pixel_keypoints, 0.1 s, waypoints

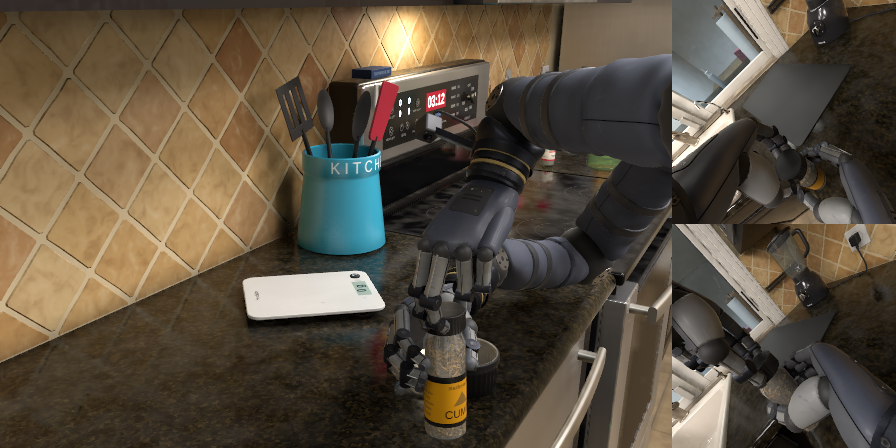R 112 145 754, 14 51 -85, -99 5 -14, 35, tips 16 20 124, 21 69 125, 4 71 125, -12 70 122, -28 87 110. L 113 90 739, -1 95 30, 63 -23 74, 35, tips 15 -20 124, 23 -71 126, 6 -69 125, -10 -43 56, -22 -42 51. Camera 1395, 0 -96 -30

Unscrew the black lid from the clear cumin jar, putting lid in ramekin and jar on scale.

R579602499624701498586705500t501543483i499475491m500485495r501493498l500500500 L616450500617609494604630502t505458483i497525492m500520492r500500500l501501500
